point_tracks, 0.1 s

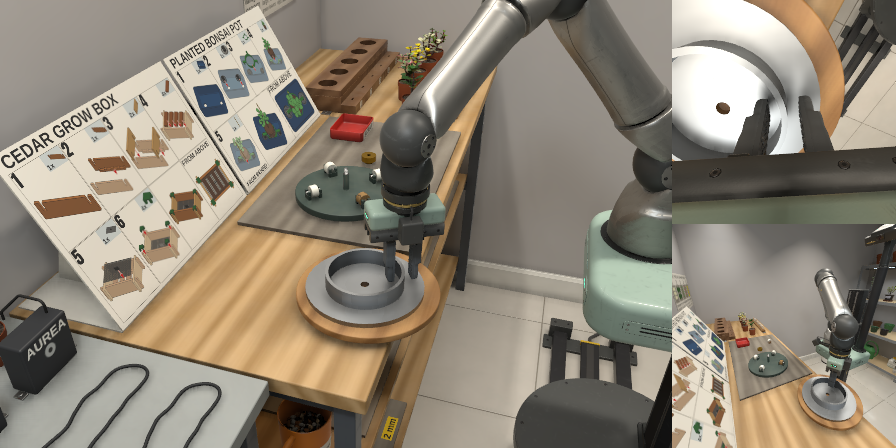R 101 72 988, 2 85 53, 98 -11 15, 26. Base. Camera 636, -2 -84 -53
0: (403.7, 202.8, 0.924)
1: (386.2, 271.5, 0.985)
2: (414.7, 267.9, 0.992)
base: (0.000, 0.000, 0.000)

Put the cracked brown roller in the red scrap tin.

0: (403.5, 190.4, 0.915)
1: (385.8, 260.5, 0.975)
2: (414.6, 256.9, 0.982)
